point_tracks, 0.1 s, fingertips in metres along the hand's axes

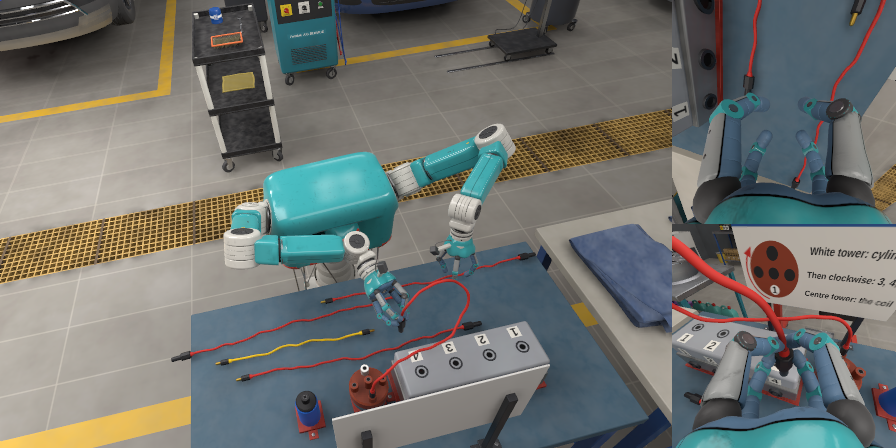R 158 225 1094, 51 76 -40, -65 64 40, 13, tips 0 -7 118, 10 0 121, 0 19 122, -19 0 122. L 348 136 1315, 4 83 56, -94 -15 29, 45, tips 0 29 123, 29 0 123, 0 -29 123, -29 0 123. Base. Camera 1213, -6 -69 -72
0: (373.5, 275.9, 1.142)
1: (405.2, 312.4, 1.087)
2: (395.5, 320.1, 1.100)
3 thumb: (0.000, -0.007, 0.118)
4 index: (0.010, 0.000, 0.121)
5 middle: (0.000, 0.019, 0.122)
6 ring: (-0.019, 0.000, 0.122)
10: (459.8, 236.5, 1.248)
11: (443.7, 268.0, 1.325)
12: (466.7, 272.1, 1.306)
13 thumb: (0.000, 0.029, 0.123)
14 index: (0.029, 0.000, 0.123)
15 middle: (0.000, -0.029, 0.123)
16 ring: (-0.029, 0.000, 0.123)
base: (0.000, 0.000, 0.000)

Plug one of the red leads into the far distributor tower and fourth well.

0: (384.0, 287.0, 1.130)
1: (415.1, 325.6, 1.078)
2: (409.1, 330.3, 1.086)
3 thumb: (0.000, 0.023, 0.089)
4 index: (-0.031, 0.000, 0.068)
5 middle: (0.000, -0.031, 0.064)
6 ring: (0.031, 0.000, 0.065)
10: (467.0, 234.2, 1.267)
11: (452.8, 261.9, 1.357)
12: (475.1, 267.0, 1.331)
13 thumb: (0.000, 0.030, 0.124)
14 index: (0.030, 0.000, 0.123)
15 middle: (0.000, -0.030, 0.123)
16 ring: (-0.030, 0.000, 0.123)
